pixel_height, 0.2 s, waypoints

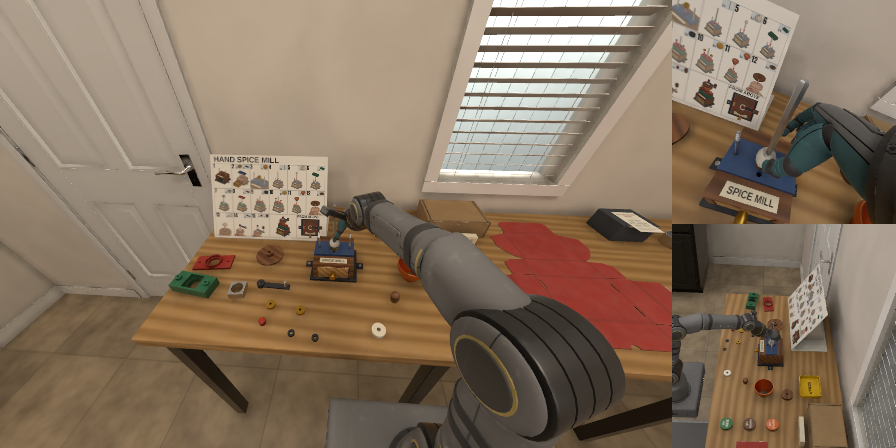R 5 428 493, -40 91 9, 24 2 97, 27, tips 13 11 105, 13 66 105, 6 37 62. Base. Camera 571, 0 63 78, 100 0 0

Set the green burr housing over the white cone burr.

R337212212500499499499t500500500i500500500m500500500
